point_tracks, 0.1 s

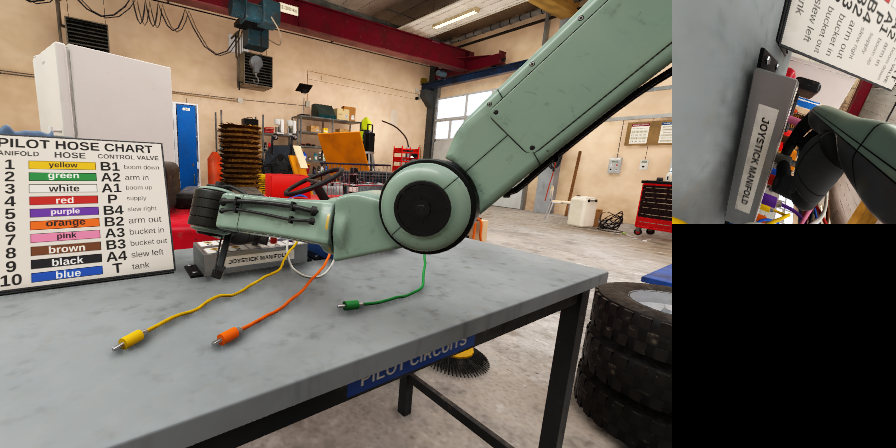R -186 33 796, 50 25 83, -81 -18 55, 1, tips 22 41 128, 25 68 131, 9 54 75, -14 51 68. Camera 1100, 4 -98 -18
0: (216.3, 224.3, 0.696)
1: (259.6, 237.9, 0.790)
2: (253.6, 236.1, 0.801)
3: (0.022, 0.041, 0.128)
4: (0.025, 0.068, 0.131)
5: (0.009, 0.054, 0.075)
6: (-0.014, 0.051, 0.068)

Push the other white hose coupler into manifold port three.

0: (216.6, 223.0, 0.697)
1: (259.6, 236.7, 0.791)
2: (253.8, 234.9, 0.802)
3: (0.022, 0.043, 0.127)
4: (0.025, 0.065, 0.129)
5: (0.008, 0.054, 0.075)
